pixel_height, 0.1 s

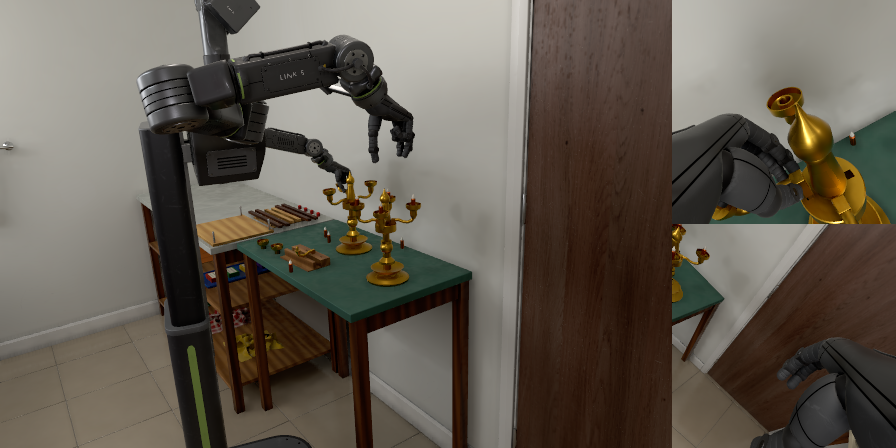R 89 173 1000, 0 100 0, 79 0 61, 55, tips 13 5 105, 20 73 106, 5 73 105, -8 34 55, -17 33 50. L 9 464 1959, 17 95 -26, -83 -1 -56, 6, tips 12 -30 104, 20 -49 105, 5 -49 105, -9 -36 47, -18 -35 43. Base. Camera 695, -2 29 96, 100 6 0

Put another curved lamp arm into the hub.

R388153521t500500500i500500500m500501500r500500500l500500500 L345190225500500500494t502484494i498509497m499508496r500501500l500500500 B500500500
